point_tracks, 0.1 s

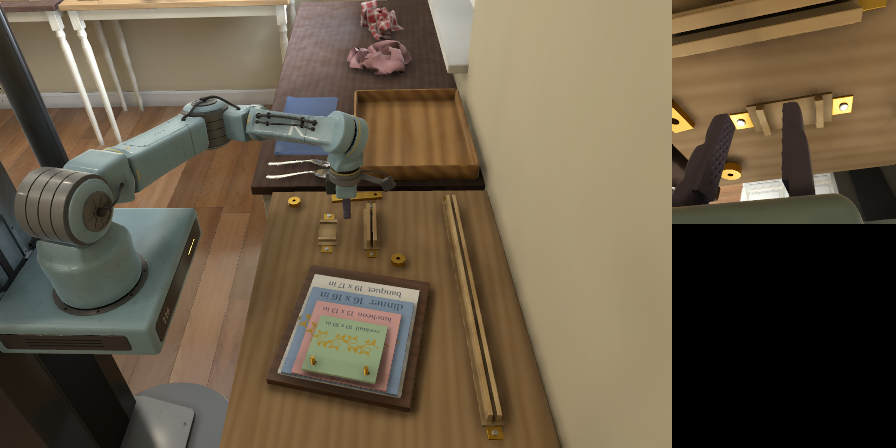R 24 -27 1190, 4 78 62, 1 62 -78, 40. Base. Camera 819, -4 -76 -65
0: (344.3, 165.1, 1.115)
1: (345.7, 202.9, 1.213)
2: (346.3, 219.1, 1.166)
base: (0.000, 0.000, 0.000)

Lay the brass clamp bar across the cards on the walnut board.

0: (348.0, 154.9, 1.156)
1: (348.8, 191.5, 1.255)
2: (350.5, 207.0, 1.209)
